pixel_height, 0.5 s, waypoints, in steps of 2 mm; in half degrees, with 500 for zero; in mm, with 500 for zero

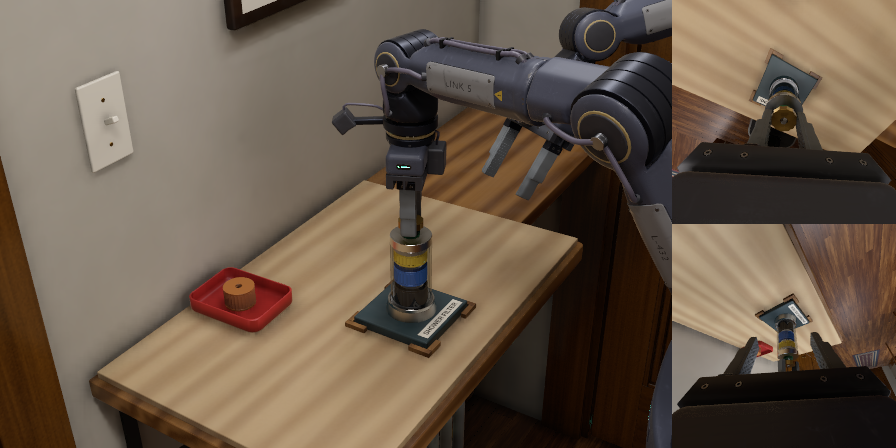R 216 573 1109, -49 84 -24, 44 0 -90, 72. L 74 593 1037, 0 100 0, 22 0 98, 33. Camera 1627, -2 50 87, 100 5 0

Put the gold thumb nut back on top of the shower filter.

R508178527 L409219517500493500510
